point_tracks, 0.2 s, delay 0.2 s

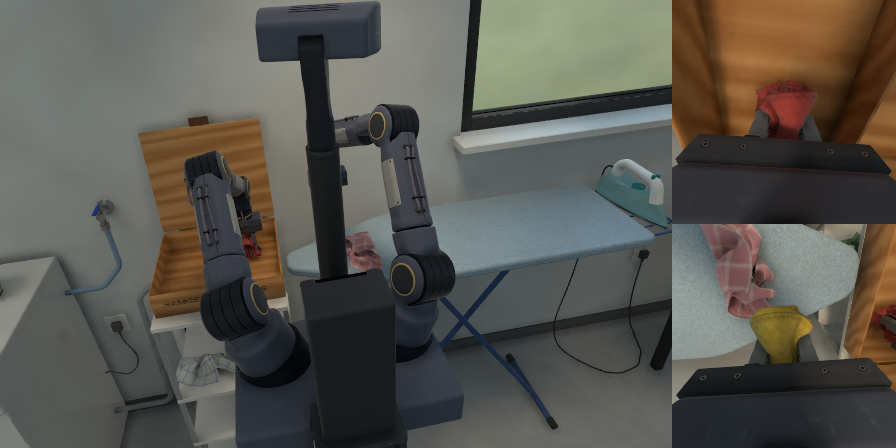R -19 -55 1454, 7 84 53, -98 15 -12, 28. L -284 80 1558, 7 84 53, -98 16 -12, 31. Base. Camera 1745, -7 -84 -53
0: (325.8, 169.3, 1.390)
1: (336.6, 203.7, 1.457)
2: (321.2, 206.1, 1.451)
10: (241.3, 216.2, 1.494)
11: (240.0, 248.8, 1.555)
12: (255.5, 246.2, 1.561)
base: (0.000, 0.000, 0.000)

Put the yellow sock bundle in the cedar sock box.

0: (325.8, 169.2, 1.390)
1: (336.4, 203.7, 1.457)
2: (321.3, 206.0, 1.451)
10: (241.8, 218.4, 1.498)
11: (240.6, 250.8, 1.559)
12: (255.9, 248.3, 1.565)
